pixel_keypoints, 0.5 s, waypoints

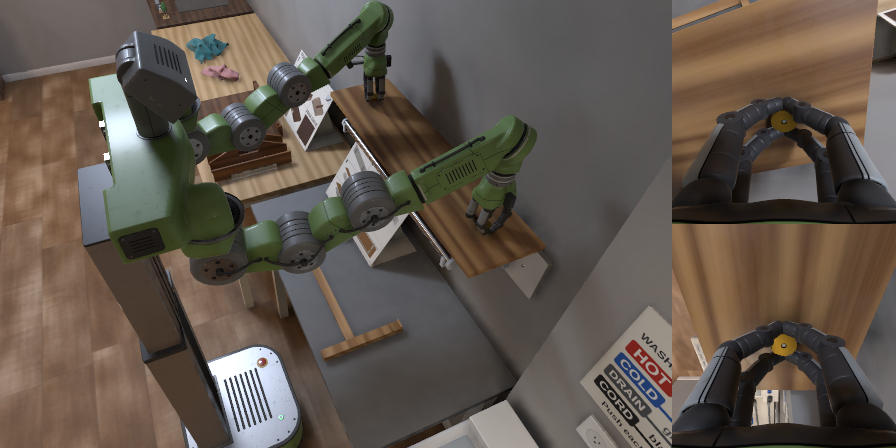R 353 2 1108, 3 67 74, 89 -35 28, 0, tips 19 -6 146, 18 3 146, -18 6 146, -18 -4 146. L 119 -404 1481, 3 66 75, -11 -74 66, 0, tips 19 4 145, 18 -7 145, -18 -5 145, -18 6 146. Base. Camera 2144, 0 -68 -74

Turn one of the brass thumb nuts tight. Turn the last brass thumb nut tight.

R658445500642496507650503493t499512494i500482490m500482491r500518491 L538257499539307497534311502t499491495i500516492m500517491r500482491 B500500500
